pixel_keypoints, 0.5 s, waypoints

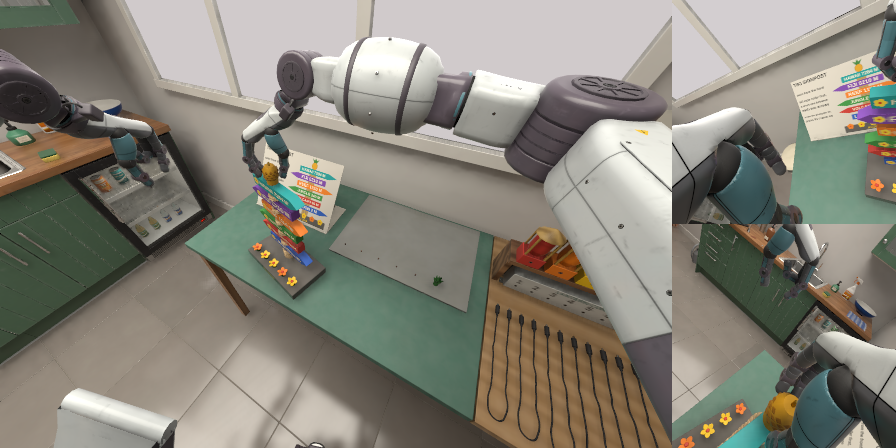R -178 -147 612, 1 70 71, -97 -18 19, 47, tips 21 25 153, 34 92 155, 9 92 155. L -456 -130 565, 0 70 71, -4 71 -70, 26, tips 22 -26 153, 22 -90 155, 9 -55 93. Base. Head 12 46. Camera 751, 0 -70 -71

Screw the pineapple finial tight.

R423351501448413529421423471t500500500m500500500 L287350499314429504324417495t500500500i500500500m500500500 B500500500 E500500
